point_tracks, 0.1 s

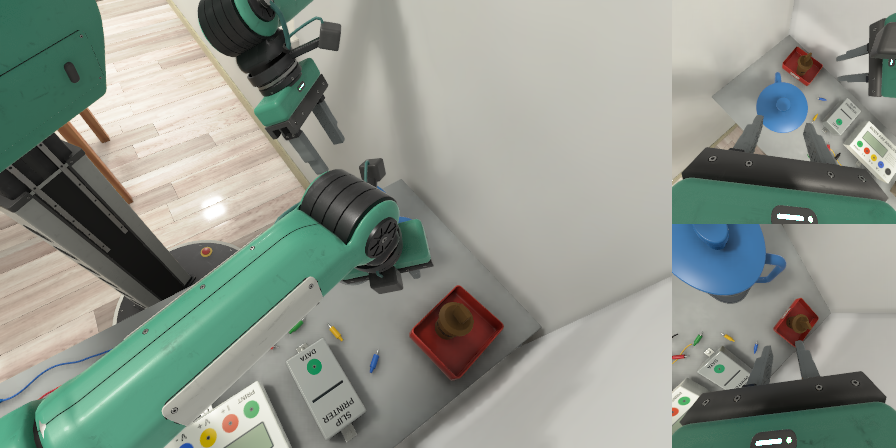R 93 72 483, 39 38 84, 92 -25 -31, 34. L -13 -114 517, 49 63 61, -36 78 -51, 60. Base. Camera 1507, 2 -54 -84
0: (374.8, 245.8, 0.382)
1: (380.5, 275.8, 0.492)
2: (416.7, 268.3, 0.475)
10: (281.7, 81.9, 0.444)
11: (316.8, 167.6, 0.496)
12: (336.1, 133.5, 0.537)
base: (0.000, 0.000, 0.000)

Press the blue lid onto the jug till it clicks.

done
